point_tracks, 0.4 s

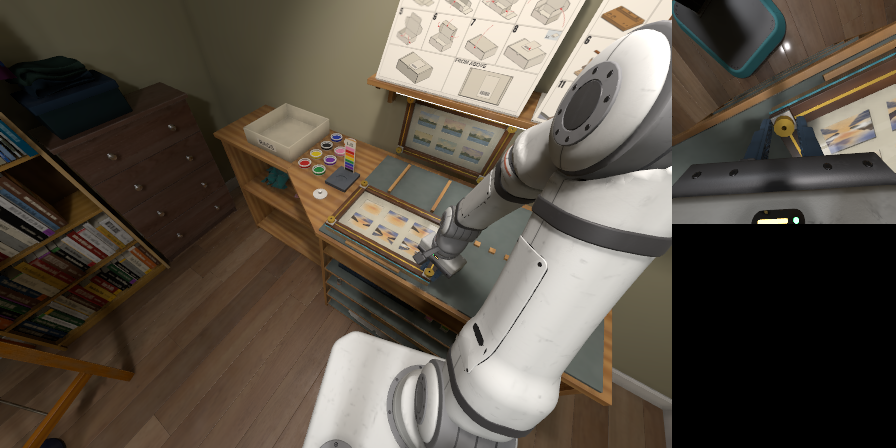R 270 137 708, 0 62 79, -55 -66 52, 31. Base. Camera 1526, 0 -62 -78
0: (443.2, 248.3, 0.614)
1: (435.4, 277.6, 0.695)
2: (422.2, 264.0, 0.722)
base: (0.000, 0.000, 0.000)

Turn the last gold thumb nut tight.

0: (443.0, 248.2, 0.615)
1: (437.8, 272.0, 0.706)
2: (419.5, 269.4, 0.711)
